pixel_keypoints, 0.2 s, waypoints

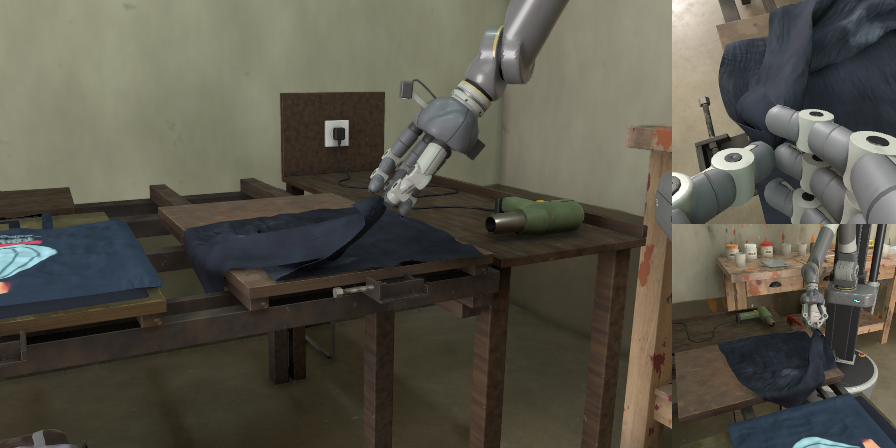R 90 -48 1064, -63 77 13, -8 -23 97, 0, tips 0 -18 173, 30 -4 175, 0 2 178, -30 -3 175. Camera 302, 0 -98 -22

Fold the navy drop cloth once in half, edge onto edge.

R615392510565477515564473514t500504499i500500500m500494497r500500499
